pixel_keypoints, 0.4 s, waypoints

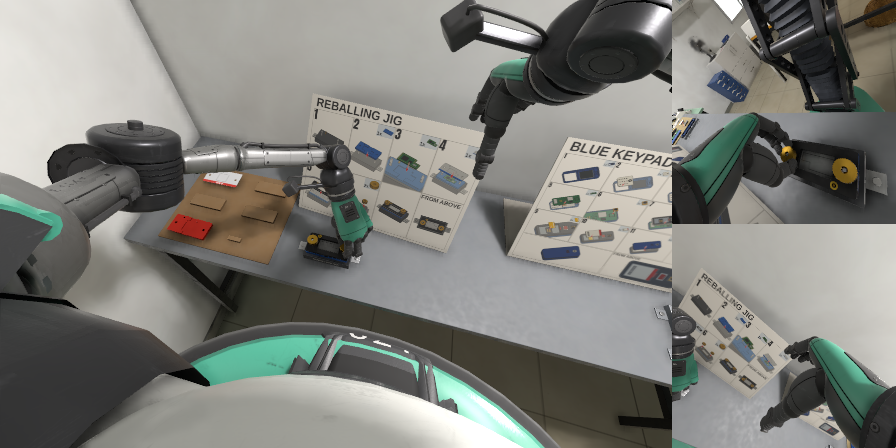R 203 -119 396, 0 53 85, 25 -82 51, 96, tips 15 -12 123, 21 106 124, 4 106 125, -13 107 122, -28 104 102. L 23 53 686, 0 53 85, -43 -76 48, 16, tips 19 -32 124, 24 -65 125, 5 -61 125, -10 -43 56, -22 -41 51. Base. Camera 664, 0 -53 -85

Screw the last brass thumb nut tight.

R691239497642418498641335498 L509491497503520501512542495t500505500i500495500m500494500r500500500l500500500 B500500500
